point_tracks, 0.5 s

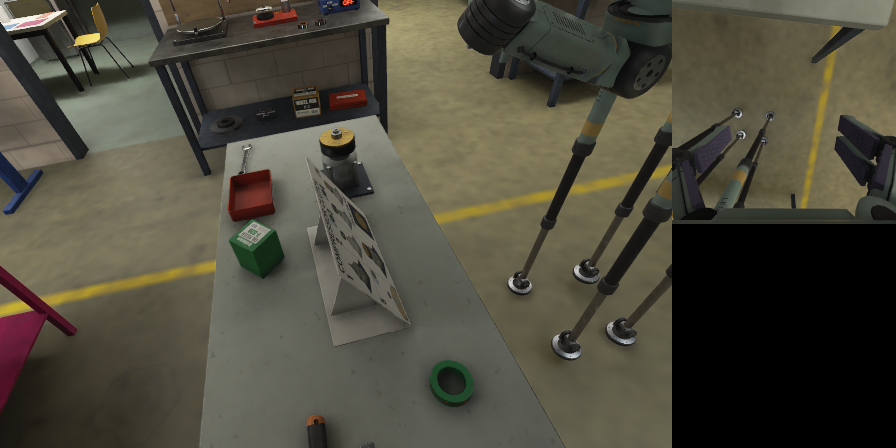R 410 -457 957, 4 74 67, -27 -64 72, 120. Base. Camera 638, -11 -71 -69
0: (499.0, 2.2, 0.876)
1: (502.6, 61.8, 0.907)
2: (472.7, 46.3, 1.007)
base: (0.000, 0.000, 0.000)

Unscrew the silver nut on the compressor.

0: (499.0, 2.1, 0.876)
1: (502.6, 61.7, 0.906)
2: (472.7, 46.2, 1.007)
base: (0.034, -0.083, 0.115)
